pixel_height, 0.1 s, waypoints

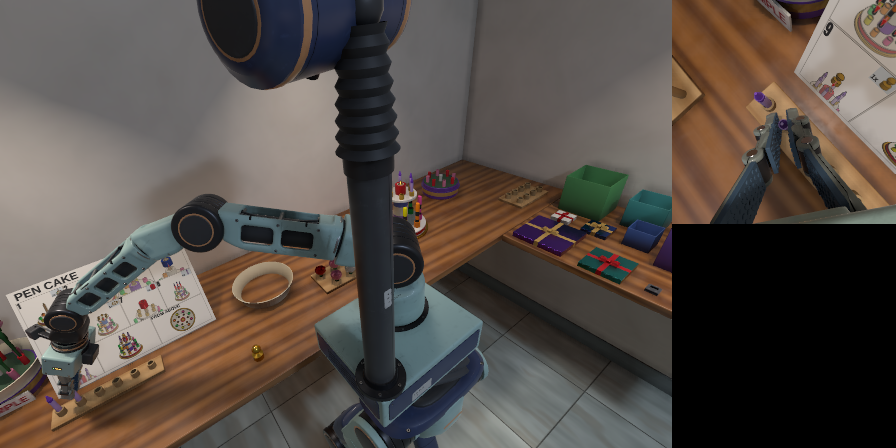R -724 697 468, -47 88 -3, -9 -1 100, 10. Base. Camera 773, -6 53 85, 99 11 0

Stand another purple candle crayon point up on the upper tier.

R066383094500500500490 B500500500
